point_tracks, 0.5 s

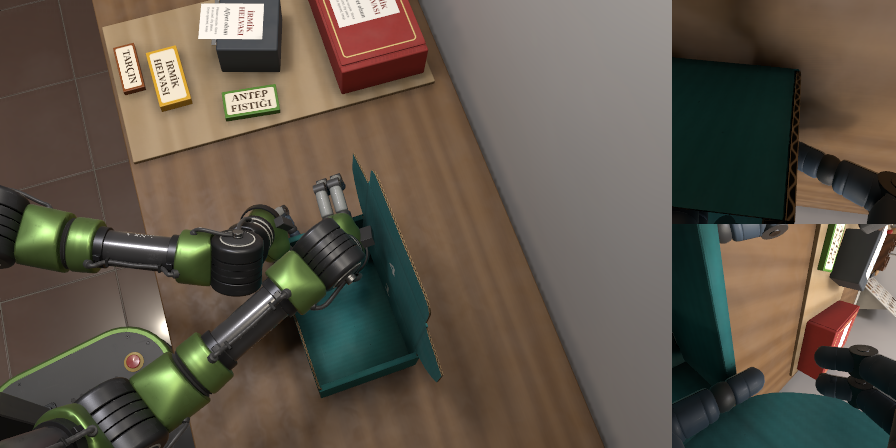R 7 -39 1201, -4 -59 81, -36 -75 -56, 36, tips 0 -23 126, 12 30 130, -12 30 131. L -53 39 1254, 47 21 85, -30 -87 38, 3, tips 0 11 126, 12 -10 129, -12 -9 131. Base. Camera 1208, 0 -35 -94
0: (343.0, 244.6, 1.104)
1: (345.6, 212.1, 1.216)
2: (333.3, 185.8, 1.185)
3: (0.000, -0.023, 0.126)
4: (0.012, 0.030, 0.130)
5: (-0.012, 0.030, 0.131)
10: (263.7, 231.9, 1.151)
11: (301.4, 240.3, 1.258)
12: (305.3, 252.6, 1.249)
13: (0.000, 0.011, 0.126)
14: (0.012, -0.010, 0.129)
15: (-0.012, -0.009, 0.131)
base: (0.000, 0.000, 0.000)

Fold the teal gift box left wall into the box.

0: (343.0, 251.0, 1.121)
1: (346.6, 223.0, 1.240)
2: (329.6, 185.6, 1.193)
3: (0.000, -0.060, 0.132)
10: (263.3, 230.9, 1.146)
11: (301.6, 240.3, 1.252)
12: (304.9, 250.9, 1.245)
13: (0.000, 0.011, 0.128)
14: (0.012, -0.011, 0.129)
15: (-0.012, -0.003, 0.125)
